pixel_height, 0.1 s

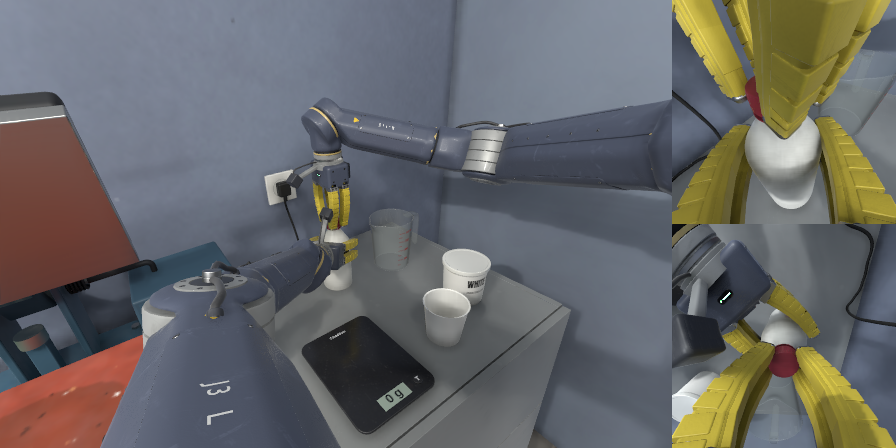R -31 349 722, 0 100 0, -50 0 87, 22. L -28 424 736, 24 36 90, 97 0 -26, 71. Camera 532, -3 44 90, 100 7 0

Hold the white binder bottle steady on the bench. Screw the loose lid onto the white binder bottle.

R332221183501504500532 L336244108501496500530
